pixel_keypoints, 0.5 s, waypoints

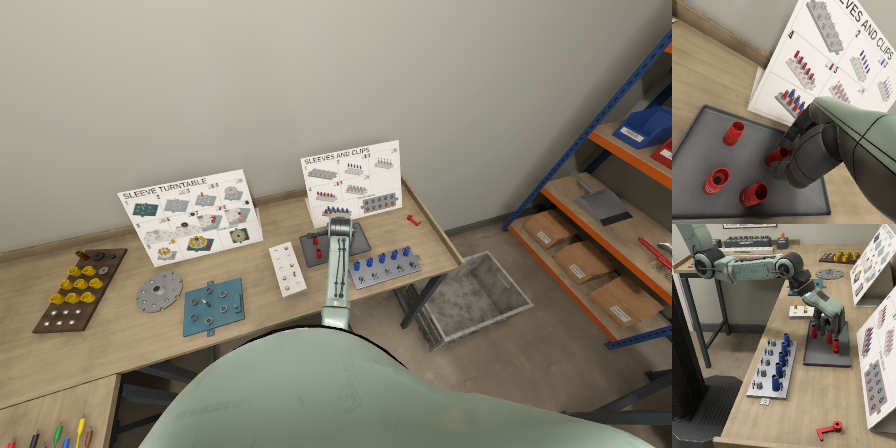R -1 52 1022, 0 59 81, 4 -81 59, 14, tips 19 33 148, 20 80 150, 8 53 90, -13 48 80. Base. Head -17 52. Camera 884, 0 -62 -79

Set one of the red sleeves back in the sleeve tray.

R499491500499521503499514496t500506500i501493500m500500500r500500501 B500500500
